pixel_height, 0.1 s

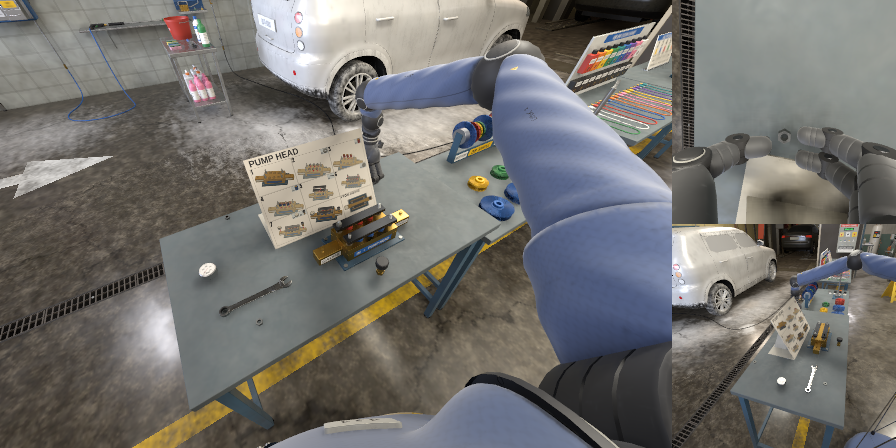R 118 673 893, -4 100 -4, 64 -1 -77, 28, tips 0 -26 158, 15 24 160, -15 25 161. Base. Head -15 46. Camera 696, 0 73 69, 100 0 0

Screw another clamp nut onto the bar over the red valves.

R363183006500500500500t500500500i500500500m500500500
